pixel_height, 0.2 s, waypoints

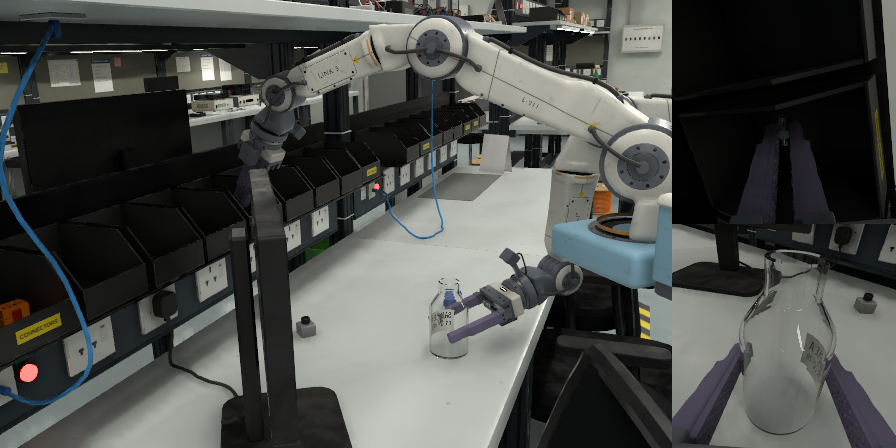R 177 482 1028, -92 28 -26, -27 0 96, 69. L -196 265 1190, -43 85 32, 70 53 -47, 9. Camera 532, -1 26 96, 100 4 0

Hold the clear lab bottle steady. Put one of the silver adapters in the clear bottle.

R444326050500500500490 L261182300500500500491
